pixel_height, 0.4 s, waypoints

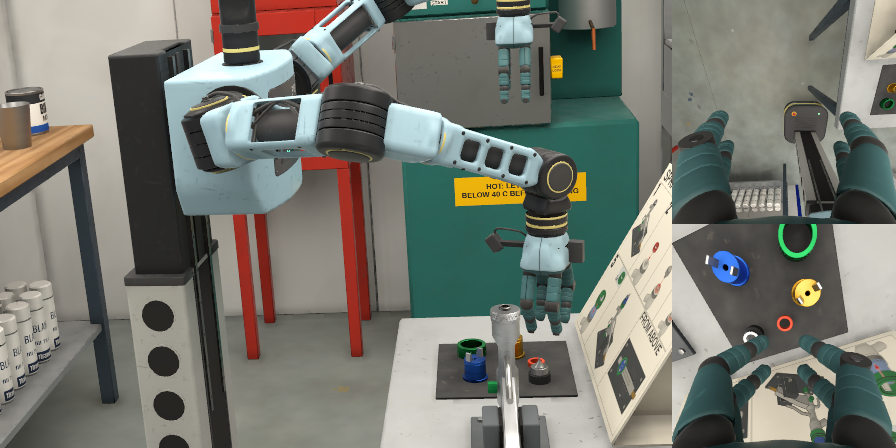R 267 611 1545, -1 100 0, 43 1 90, 30, tips 19 -23 131, 19 23 131, -19 23 131, -19 -23 131. L 299 350 2011, 0 100 0, -17 0 -98, 112, tips 19 66 131, 19 -66 131, -19 -66 131, -19 66 131. Base. Camera 693, -2 28 96, 100 7 0

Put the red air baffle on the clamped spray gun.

R547343041500494500499t500500500i500500500m500500500r500500500 L515088344500500500500 B500500500
